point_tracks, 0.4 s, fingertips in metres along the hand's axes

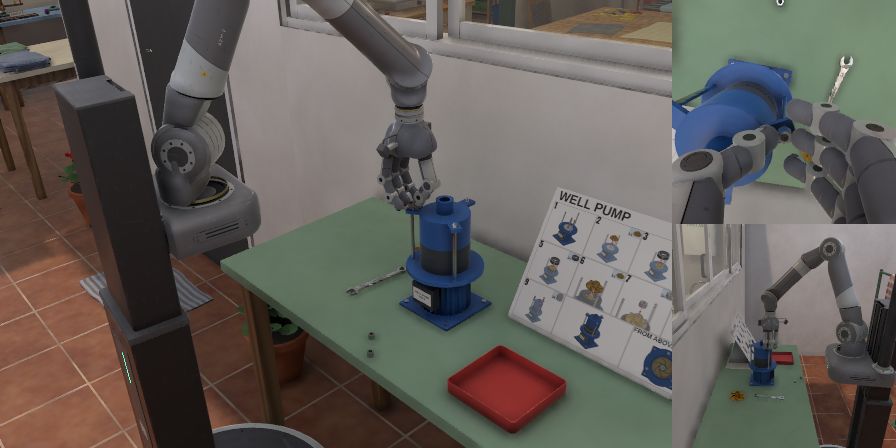R 163 -58 1465, 7 89 45, -72 -26 65, 11, tips 0 -17 176, 30 10 177, 0 17 179, -30 11 177. Camera 891, -8 -89 -45
0: (409.1, 143.7, 1.411)
1: (416.2, 198.0, 1.455)
2: (404.9, 194.5, 1.475)
3 thumb: (0.000, -0.017, 0.176)
4 index: (0.030, 0.010, 0.177)
5 middle: (0.000, 0.017, 0.179)
6 ring: (-0.030, 0.011, 0.177)

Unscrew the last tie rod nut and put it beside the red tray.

0: (408.7, 141.1, 1.409)
1: (412.7, 197.5, 1.445)
2: (408.1, 190.3, 1.480)
3 thumb: (0.000, -0.021, 0.176)
4 index: (0.030, 0.019, 0.178)
5 middle: (0.000, 0.021, 0.178)
6 ring: (-0.030, 0.019, 0.178)
